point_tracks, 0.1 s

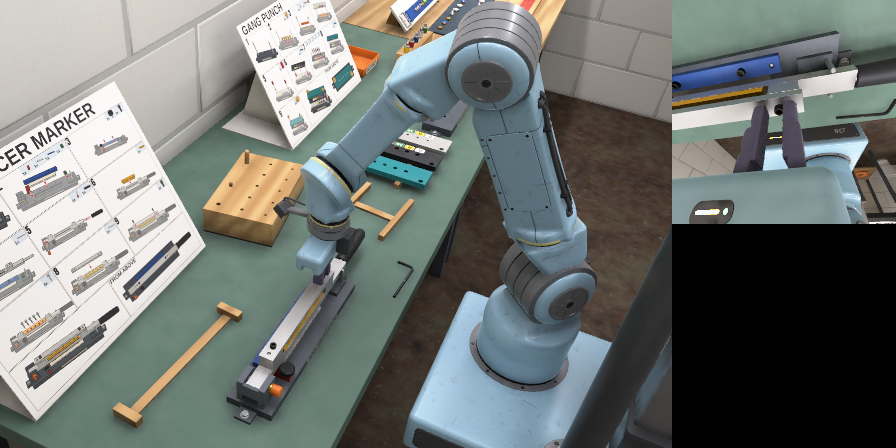R -20 77 1145, -9 78 62, 38 -55 74, 17. Base. Camera 1717, 9 -78 -62
0: (328.6, 212.3, 1.071)
1: (318.6, 275.0, 1.132)
2: (327.2, 262.0, 1.159)
base: (0.000, 0.000, 0.000)

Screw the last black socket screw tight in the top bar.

0: (329.4, 211.8, 1.072)
1: (318.6, 275.7, 1.130)
2: (328.7, 260.3, 1.162)
